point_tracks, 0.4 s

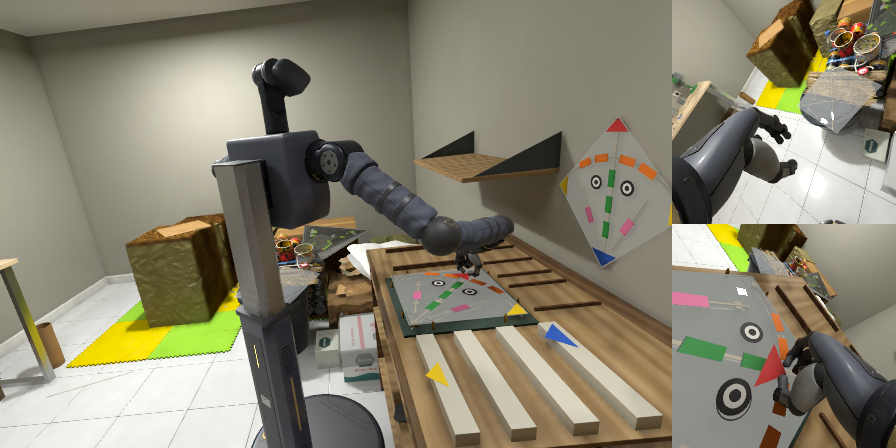R 444 173 1135, 9 95 30, -46 -23 86, 5, tips 17 32 106, 18 61 108, 6 44 73, -10 41 65, -21 39 58. L -242 -61 1657, 11 96 27, 76 10 -65, 33, tips 15 -23 125, 24 -71 126, 6 -71 125, -10 -40 66, -21 -39 59. Base. Camera 1427, -11 -96 -27
0: (466.8, 241.0, 1.099)
1: (468.9, 275.4, 1.124)
2: (462.9, 272.7, 1.146)
3: (0.017, 0.032, 0.106)
4: (0.018, 0.061, 0.108)
5: (0.006, 0.044, 0.073)
6: (-0.010, 0.041, 0.065)
7: (-0.021, 0.039, 0.058)
10: (282.3, 186.8, 1.624)
11: (289.7, 211.1, 1.640)
12: (282.6, 210.3, 1.674)
13: (0.015, -0.023, 0.125)
14: (0.024, -0.071, 0.126)
15: (0.006, -0.071, 0.125)
16: (-0.010, -0.040, 0.066)
17: (-0.021, -0.039, 0.059)
base: (0.000, 0.000, 0.000)

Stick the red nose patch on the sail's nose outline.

0: (475.0, 232.7, 1.171)
1: (477.1, 265.0, 1.197)
2: (470.5, 263.2, 1.216)
4: (0.018, 0.060, 0.107)
5: (0.006, 0.043, 0.072)
7: (-0.021, 0.039, 0.057)
10: (282.4, 186.8, 1.624)
11: (289.7, 211.1, 1.640)
12: (282.7, 210.3, 1.674)
14: (0.024, -0.070, 0.126)
15: (0.006, -0.070, 0.125)
